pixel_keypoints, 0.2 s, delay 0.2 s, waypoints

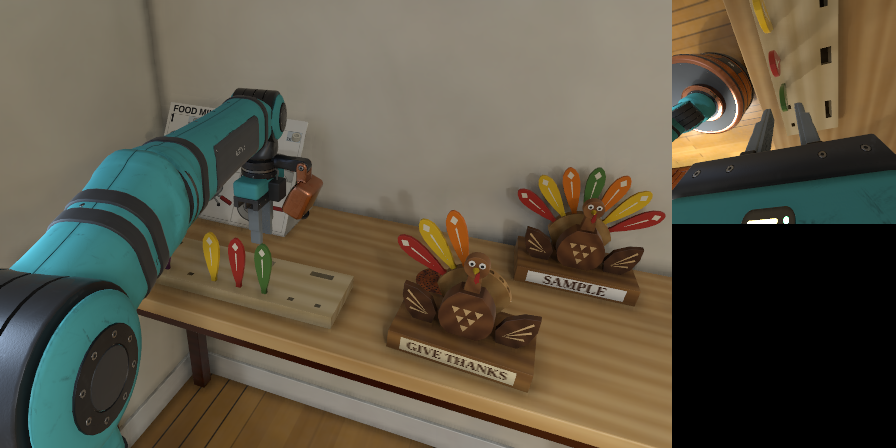R -141 15 879, -4 88 47, 32 -44 84, 30. Camera 606, 4 -88 -48

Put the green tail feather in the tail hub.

R423443514420538514432519513
